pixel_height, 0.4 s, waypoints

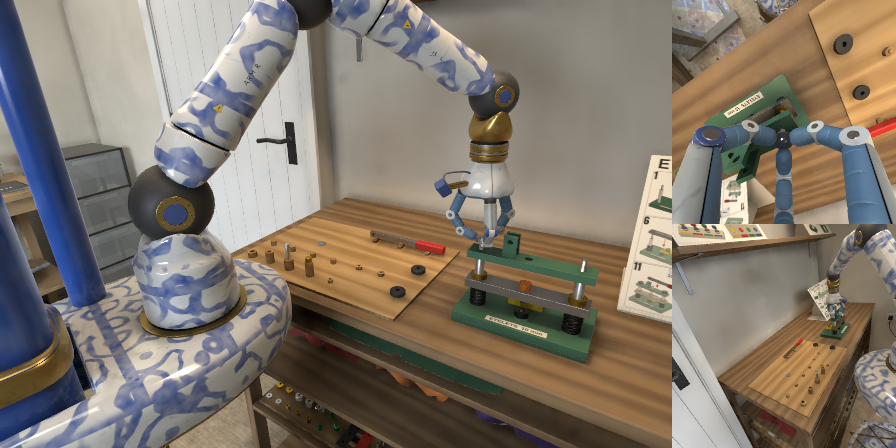R 244 313 655, 0 100 0, 12 0 99, 17, tips 0 -18 132, 14 8 132, -14 8 132. Base. Camera 464, -2 38 93, 100 6 0

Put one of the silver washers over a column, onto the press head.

R480245141500500500485t500503498i496498498m505497497 B500500500
